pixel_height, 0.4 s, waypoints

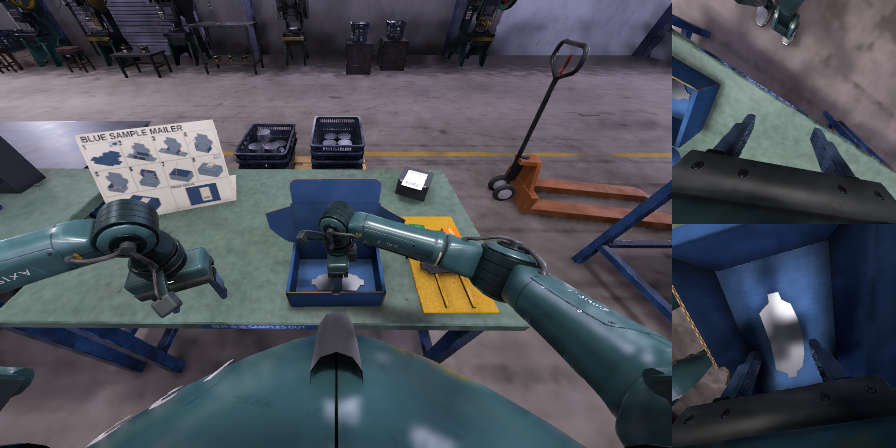R 5 533 327, 1 100 0, 0 0 100, 68. L -273 425 203, 0 100 1, -94 0 -34, 77. Base. Head 0 46. Camera 586, 0 72 70, 100 0 0

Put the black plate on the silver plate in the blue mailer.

R346265115500500500508 L198298161 B500500500
